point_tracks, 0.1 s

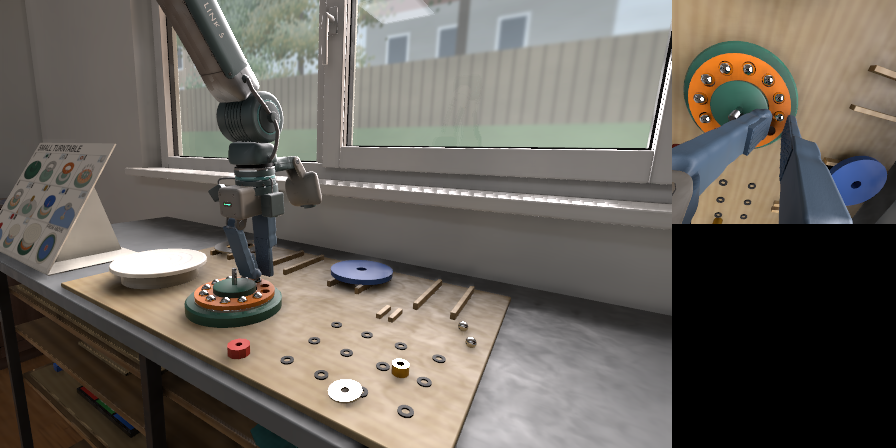R -126 77 598, 2 97 26, 55 -23 80, 17. Camera 251, 3 -98 -19
0: (256.1, 199.4, 0.567)
1: (253.6, 271.8, 0.583)
2: (269.2, 264.5, 0.613)

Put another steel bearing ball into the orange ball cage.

0: (271.6, 196.0, 0.548)
1: (268.5, 270.9, 0.565)
2: (286.9, 262.3, 0.598)
